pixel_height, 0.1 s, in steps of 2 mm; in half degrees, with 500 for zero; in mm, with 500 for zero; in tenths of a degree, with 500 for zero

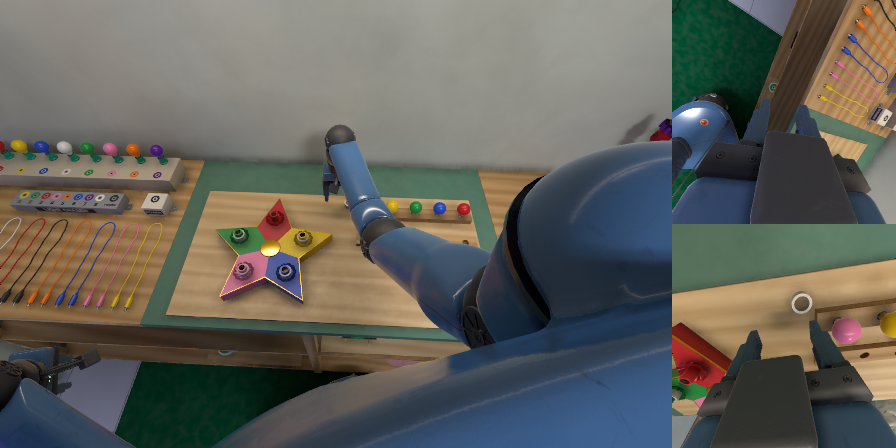R 11 753 615, 0 100 -1, 100 0 0, 70. L -534 656 93, -33 91 23, -19 -31 93, 39. Base. Camera 1617, 0 83 56, 100 0 0

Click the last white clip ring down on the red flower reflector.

R347196420501492500500 L060372481 B500500500
